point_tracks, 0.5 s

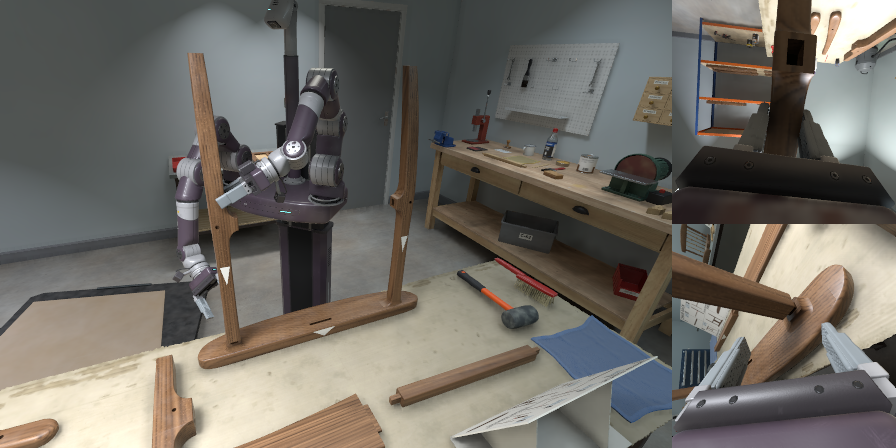R -376 263 1121, 58 75 -32, -73 65 20, 94. L -290 -63 880, -82 55 -18, 40 32 -86, 39. Base. Camera 1588, 3 -90 -43
0: (201.6, 274.8, 1.159)
1: (230.5, 293.8, 1.109)
2: (207.0, 315.1, 1.132)
10: (261.0, 173.6, 0.902)
11: (222.0, 201.4, 0.855)
12: (219.2, 195.2, 0.906)
base: (0.000, 0.000, 0.000)

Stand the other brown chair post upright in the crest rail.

0: (201.6, 274.9, 1.158)
1: (230.5, 293.8, 1.109)
2: (207.0, 315.1, 1.132)
10: (261.3, 177.2, 0.911)
11: (221.7, 202.8, 0.880)
12: (220.7, 200.6, 0.898)
base: (0.000, 0.000, -0.001)
